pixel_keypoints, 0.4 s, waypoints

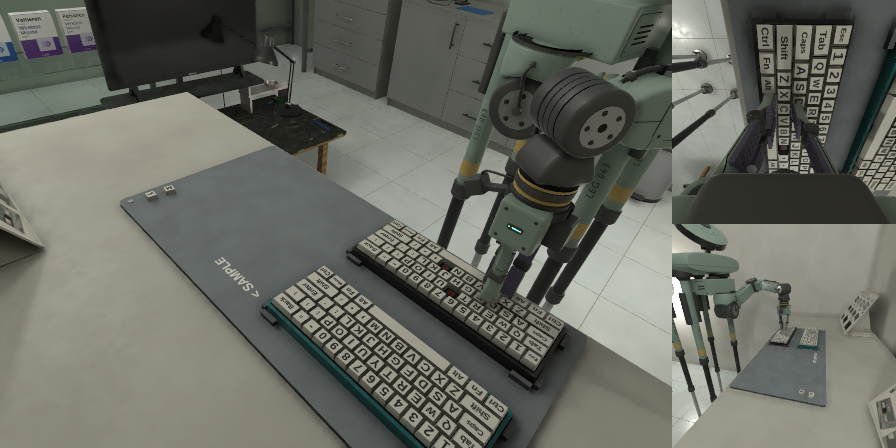R 218 82 545, -8 78 62, -70 40 -59, 21. Camera 440, 8 -78 -62

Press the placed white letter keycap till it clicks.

R694479491663580481657591504
